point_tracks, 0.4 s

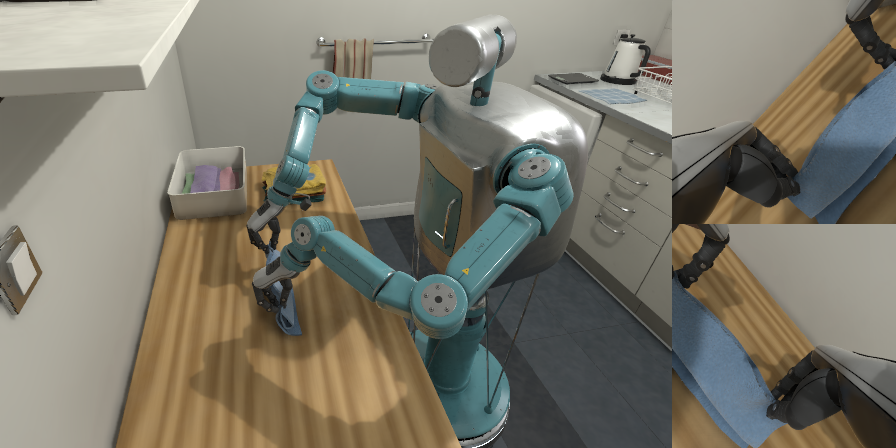R -185 63 1129, 8 80 59, -92 29 -26, 3, tips 15 34 125, 22 53 126, 3 52 127. L -136 182 949, 8 82 57, 99 -12 4, 0, tips 14 -34 125, 21 -49 125, 4 -50 126. Base. Camera 772, 0 -83 -56
0: (258.5, 209.8, 1.058)
1: (271.0, 244.9, 1.132)
2: (262.7, 247.5, 1.126)
3: (0.015, 0.034, 0.125)
4: (0.022, 0.053, 0.126)
5: (0.003, 0.052, 0.127)
10: (266.6, 262.4, 0.881)
11: (280.1, 302.0, 0.949)
12: (271.1, 303.2, 0.948)
13: (0.014, -0.034, 0.125)
14: (0.021, -0.049, 0.125)
15: (0.004, -0.050, 0.126)
base: (0.000, 0.000, 0.000)

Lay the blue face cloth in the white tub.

0: (260.1, 194.2, 1.040)
1: (269.0, 232.2, 1.111)
2: (261.7, 233.9, 1.105)
3: (0.021, 0.078, 0.102)
4: (0.018, 0.023, 0.110)
5: (0.005, 0.035, 0.116)
10: (270.5, 247.6, 0.860)
11: (280.5, 289.9, 0.928)
12: (271.5, 290.7, 0.927)
13: (0.021, -0.077, 0.102)
14: (0.018, -0.023, 0.110)
15: (0.006, -0.033, 0.117)
